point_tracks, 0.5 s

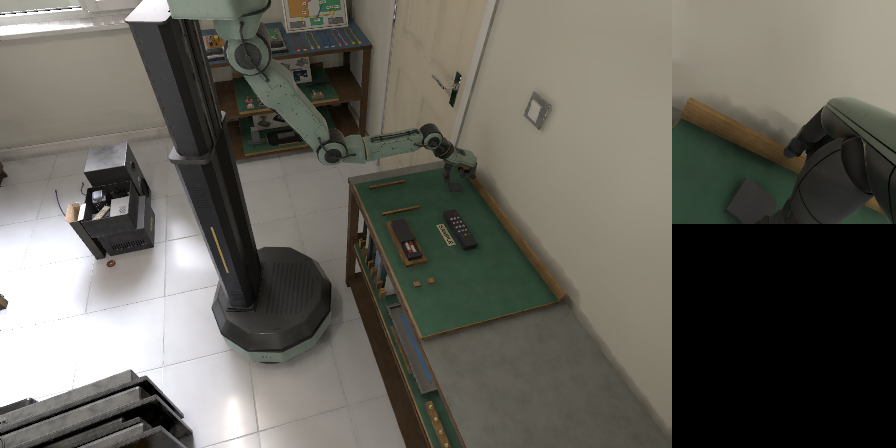R 477 -181 1505, 16 65 74, 99 -15 -8, 53, tips 21 8 150, 19 108 153, 8 53 90, -14 49 80. Camera 1087, 0 -66 -75
0: (461.5, 151.5, 1.416)
1: (449.3, 177.5, 1.508)
2: (468.5, 174.5, 1.502)
3: (0.021, 0.008, 0.150)
4: (0.019, 0.108, 0.153)
5: (0.008, 0.053, 0.090)
6: (-0.014, 0.049, 0.080)

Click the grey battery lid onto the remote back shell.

0: (461.5, 151.5, 1.416)
1: (445.5, 178.0, 1.509)
2: (472.3, 173.9, 1.501)
3: (0.019, -0.012, 0.147)
4: (0.019, 0.125, 0.148)
5: (0.008, 0.052, 0.090)
6: (-0.014, 0.049, 0.081)
